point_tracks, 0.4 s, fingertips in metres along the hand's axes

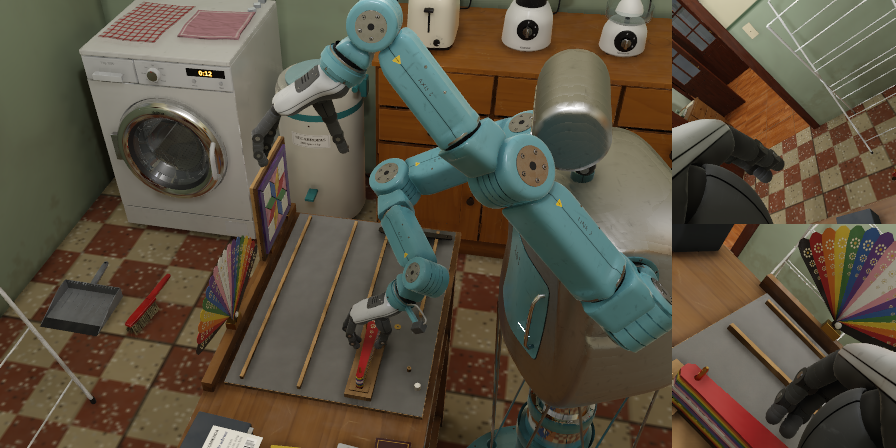R 66 247 1522, 0 77 64, -98 -13 16, 28, tips 15 25 124, 24 68 125, 7 68 125. L -48 -108 1065, 4 77 63, 99 -11 7, 96, tips 15 12 123, 21 -106 124, 4 -106 125. Base. Camera 1225, -4 -77 -63
0: (368.4, 301.2, 1.444)
1: (377.9, 343.0, 1.518)
2: (355.3, 339.4, 1.525)
3 thumb: (0.015, 0.025, 0.124)
4 index: (0.024, 0.068, 0.125)
5 middle: (0.007, 0.068, 0.125)
10: (296.4, 75.0, 0.989)
11: (341.4, 145.1, 1.069)
12: (262.5, 152.9, 1.060)
13 thumb: (0.015, 0.012, 0.123)
14 index: (0.021, -0.106, 0.124)
15 middle: (0.004, -0.106, 0.125)
base: (0.000, 0.000, 0.000)

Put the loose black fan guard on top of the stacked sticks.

0: (366.1, 272.1, 1.454)
1: (376.0, 314.5, 1.528)
2: (353.2, 313.3, 1.531)
